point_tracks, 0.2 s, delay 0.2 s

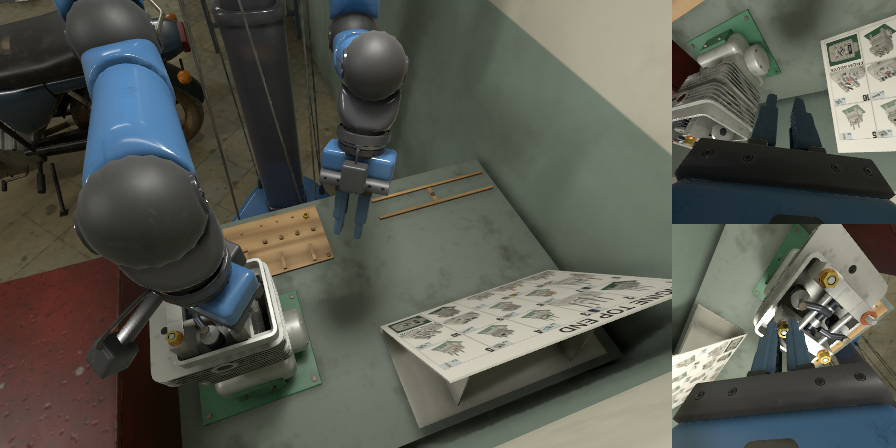R -128 112 417, -1 54 84, -92 -34 21, 13. L 20 2 521, -11 84 54, 97 21 -13, 20. Base. Camera 714, 1 -54 -84
0: (197.1, 274.4, 0.316)
1: (241.2, 320.3, 0.413)
2: (218.4, 309.9, 0.420)
10: (359.9, 149.6, 0.456)
11: (361.0, 227.3, 0.518)
12: (335.6, 221.9, 0.523)
base: (0.000, 0.000, 0.000)

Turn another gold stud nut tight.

0: (196.7, 274.5, 0.315)
1: (237.2, 322.3, 0.411)
2: (222.2, 308.1, 0.421)
10: (359.9, 149.5, 0.456)
11: (361.0, 227.2, 0.518)
12: (335.6, 221.8, 0.523)
